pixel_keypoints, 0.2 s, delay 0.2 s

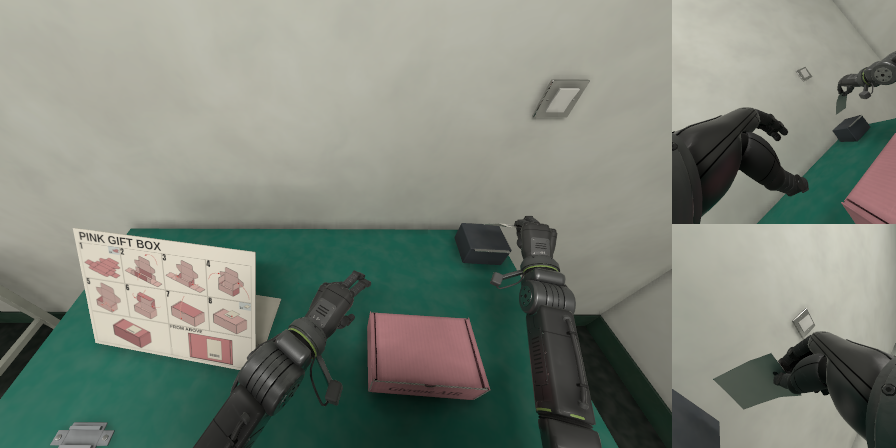R 456 11 652, 32 -25 92, 3 -96 -27, 0, tips 13 38 104, 19 46 105, 6 45 105, -8 35 47, -18 35 43. L 41 146 506, 49 12 87, -34 94 7, 62, tips 13 -2 105, 20 -76 105, 5 -77 105, -8 -34 55, -18 -33 50. Base. Camera 682, 0 -70 -71

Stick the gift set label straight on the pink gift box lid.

R700528504681511503682499503t502517492i499491497m498491496r500500500l500500500 L488626503513641503528580502i500500500m500499500r500500499l500500500 B494506492
